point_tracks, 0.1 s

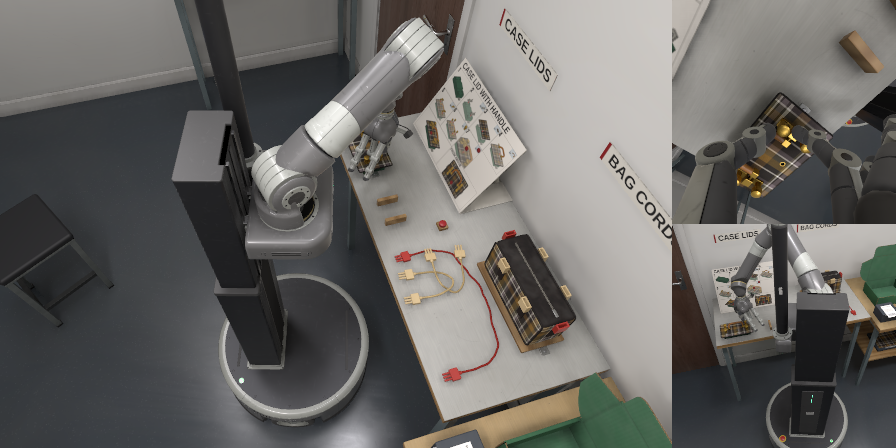R 148 -242 1665, 1 55 84, -60 67 -43, 21, tips 0 -23 176, 30 125 157, 0 21 178, -30 122 159. Base. Camera 2164, -1 -54 -84
0: (381.7, 125.3, 1.564)
1: (382.5, 147.2, 1.674)
2: (375.7, 154.6, 1.656)
3: (0.000, -0.023, 0.176)
4: (0.030, 0.125, 0.157)
5: (0.000, 0.021, 0.178)
6: (-0.030, 0.122, 0.159)
base: (0.000, 0.000, 0.000)

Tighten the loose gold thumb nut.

0: (381.6, 125.2, 1.564)
1: (382.1, 147.5, 1.672)
2: (376.1, 154.0, 1.657)
3: (0.000, -0.020, 0.176)
4: (0.030, 0.124, 0.157)
5: (0.000, 0.017, 0.178)
6: (-0.030, 0.124, 0.157)
